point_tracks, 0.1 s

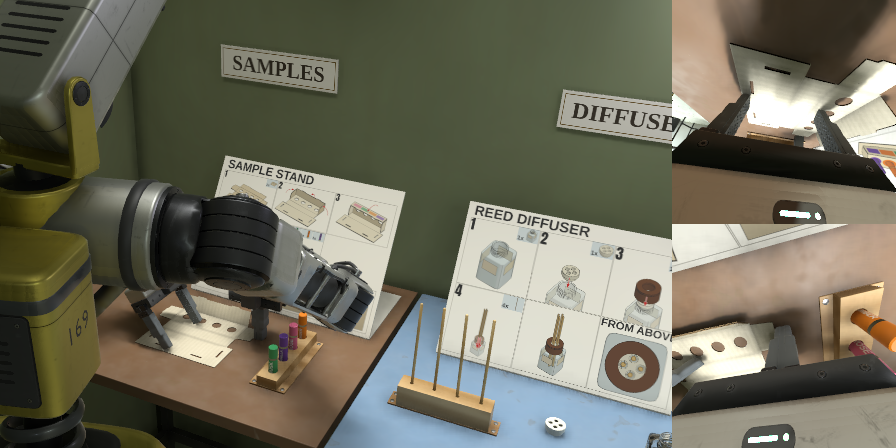R -148 212 1372, -3 91 41, 92 19 -35, 0. L -302 205 1364, 46 87 16, 39 -36 84, 90. Base. Camera 782, 5 -91 -41
0: (258.5, 277.4, 1.323)
1: (254.9, 330.3, 1.376)
2: (263.9, 332.7, 1.369)
10: (148.6, 275.2, 1.345)
11: (195.5, 314.9, 1.411)
12: (162.7, 342.7, 1.318)
base: (0.000, 0.000, 0.000)

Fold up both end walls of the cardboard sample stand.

0: (256.4, 273.2, 1.323)
1: (252.0, 326.0, 1.376)
2: (261.0, 328.5, 1.369)
10: (149.2, 280.7, 1.350)
11: (195.4, 320.5, 1.416)
12: (162.5, 348.4, 1.323)
